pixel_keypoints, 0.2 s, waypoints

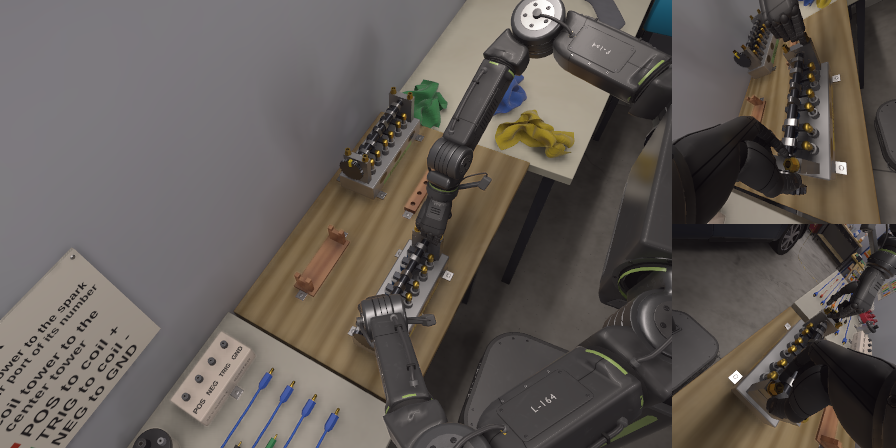R 232 21 1098, 19 36 92, -40 88 -26, 14, tips 13 20 104, 12 58 105, 6 36 62, -9 34 56, -18 33 49. L 101 211 989, 14 72 68, 15 67 -73, 14, tips 13 -21 105, 13 -58 105, 5 -36 62, -8 -34 55, -18 -33 50. Base. Camera 1108, -10 -55 -83

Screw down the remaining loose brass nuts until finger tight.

R608484497600501502603526496t500500500i500499500m500500500r500500500l500500500 L537604497552659504543647497t500500500i500500500m500500500r500500500l500500500
